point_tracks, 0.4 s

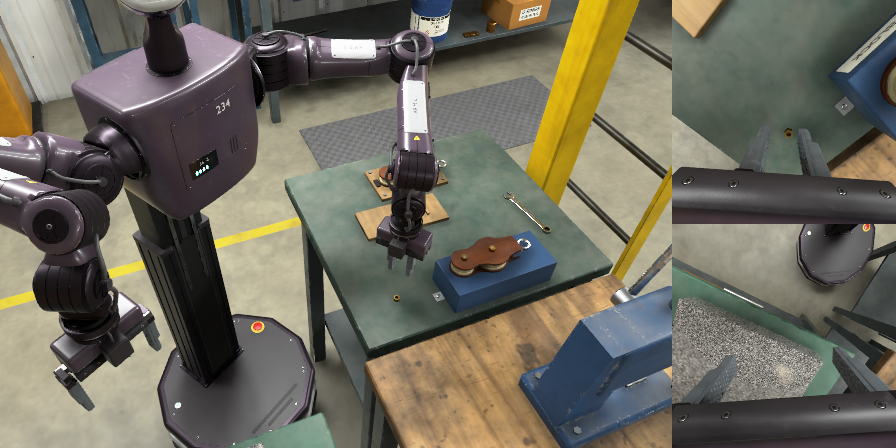R -314 215 816, 0 69 72, 61 -57 55, 110. L 146 96 1259, 1 69 72, 88 35 -34, 32. Base. Camera 1058, 0 -69 -72
0: (94.4, 323.8, 0.729)
1: (82.0, 403.0, 0.781)
2: (155.1, 339.2, 0.852)
10: (403.9, 229.4, 1.172)
11: (410.1, 269.9, 1.250)
12: (389.1, 261.4, 1.268)
base: (0.000, 0.000, 0.000)

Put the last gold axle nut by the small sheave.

0: (94.1, 323.7, 0.729)
1: (81.7, 403.0, 0.781)
2: (154.9, 339.2, 0.851)
10: (401.5, 247.3, 1.166)
11: (408.8, 284.4, 1.249)
12: (385.7, 281.1, 1.256)
